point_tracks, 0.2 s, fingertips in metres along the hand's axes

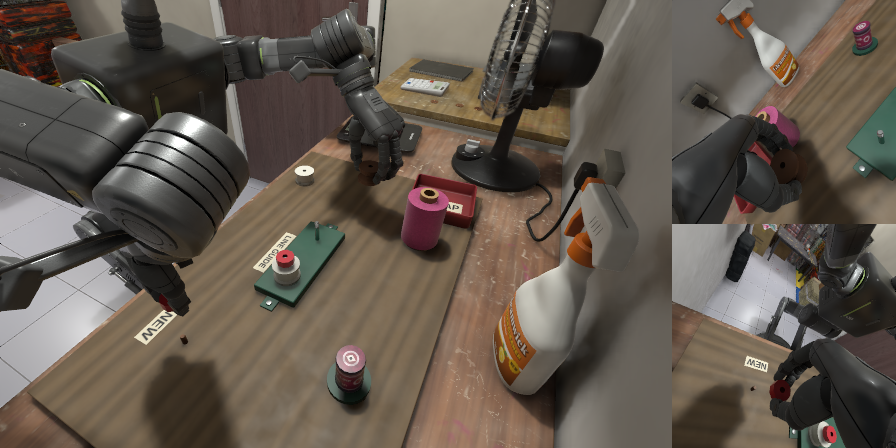R -188 83 395, -1 76 65, -71 -46 53, 19, tips 14 29 124, 24 63 126, 6 64 125, -10 43 56, -22 41 51. L 63 -98 631, -2 76 65, -70 -47 54, 36, tips 15 -20 124, 24 -71 125, 6 -71 125, -10 -42 56, -22 -42 51. Base. Camera 459, 2 -76 -65
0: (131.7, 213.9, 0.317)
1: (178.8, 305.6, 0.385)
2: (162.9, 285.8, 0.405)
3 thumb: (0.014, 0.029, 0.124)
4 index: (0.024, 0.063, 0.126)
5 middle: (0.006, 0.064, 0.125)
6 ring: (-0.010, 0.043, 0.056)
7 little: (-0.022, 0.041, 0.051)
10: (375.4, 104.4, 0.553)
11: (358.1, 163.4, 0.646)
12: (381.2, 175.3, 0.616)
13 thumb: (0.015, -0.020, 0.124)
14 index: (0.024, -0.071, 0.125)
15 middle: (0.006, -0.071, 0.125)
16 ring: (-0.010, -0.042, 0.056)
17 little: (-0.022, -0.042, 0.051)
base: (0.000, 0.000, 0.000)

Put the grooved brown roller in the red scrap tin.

0: (131.0, 214.1, 0.317)
1: (175.1, 301.8, 0.388)
2: (165.4, 289.7, 0.401)
3 thumb: (0.017, 0.045, 0.119)
4 index: (0.023, 0.054, 0.123)
5 middle: (0.006, 0.056, 0.122)
6 ring: (-0.010, 0.042, 0.056)
10: (403.0, 101.0, 0.570)
11: (384.8, 160.3, 0.659)
12: (403.1, 168.3, 0.638)
13 thumb: (0.016, -0.036, 0.120)
14 index: (0.023, -0.061, 0.123)
15 middle: (0.006, -0.063, 0.123)
16 ring: (-0.011, -0.042, 0.056)
